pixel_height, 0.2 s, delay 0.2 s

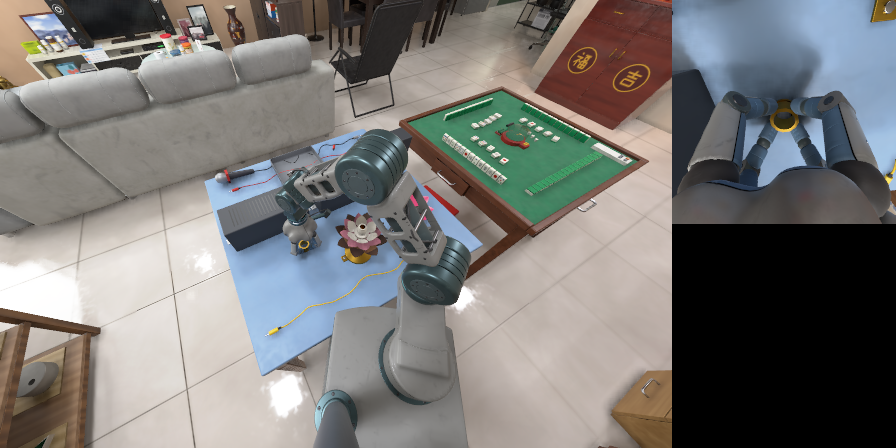R -117 719 398, 0 100 0, -37 0 -93, 32, tips 0 -25 157, 25 0 158, 0 26 157, -26 0 157. Base. Head 8 56. Camera 746, 0 83 56, 100 0 0

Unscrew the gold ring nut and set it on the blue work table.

R303243029500500500510t500494500i506500500m500506500r494500500 B500500500 E499499
